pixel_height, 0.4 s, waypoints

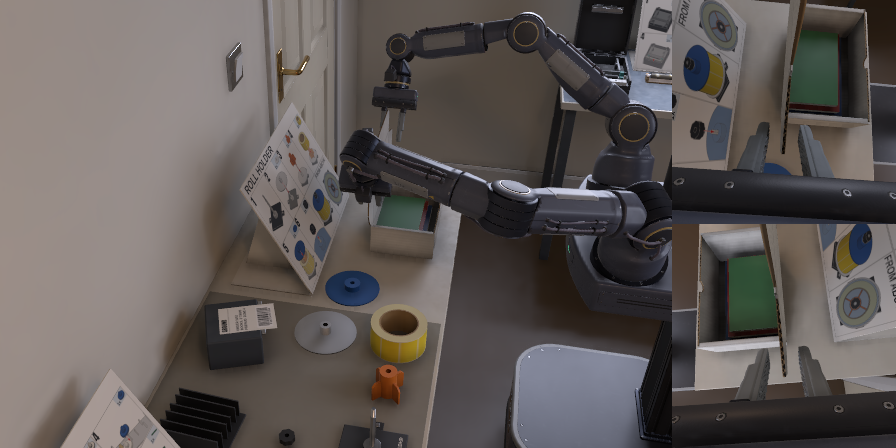R 139 966 1770, -11 85 -52, -98 0 22, 30. L 75 965 1473, 12 85 52, 98 0 -22, 30. Base. Camera 1141, 0 57 82, 100 0 0

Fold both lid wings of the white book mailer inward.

R390135176500500500470 L369198176500500501470 B500500500
